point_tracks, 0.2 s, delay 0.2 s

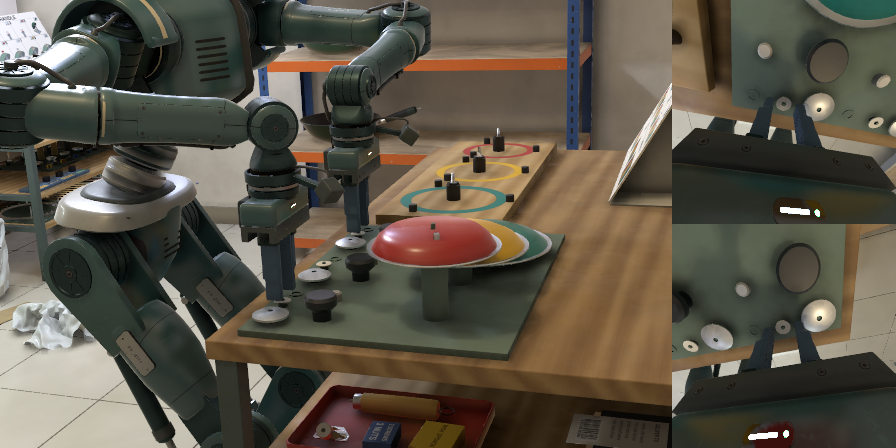R -70 78 1277, 5 96 27, -34 27 -90, 30. L 34 -5 1547, 6 96 27, -34 28 -90, 29. Base. Camera 461, -6 -96 -28
0: (273.3, 193.1, 1.244)
1: (287.4, 278.0, 1.300)
2: (272.0, 291.1, 1.254)
10: (352.8, 143.5, 1.514)
11: (351.6, 224.4, 1.525)
12: (361.9, 215.7, 1.569)
base: (0.000, 0.000, 0.000)

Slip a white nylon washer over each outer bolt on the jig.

0: (274.4, 202.5, 1.248)
1: (288.4, 286.7, 1.304)
2: (273.1, 300.0, 1.259)
10: (353.3, 150.8, 1.517)
11: (352.1, 231.4, 1.528)
12: (362.2, 222.4, 1.572)
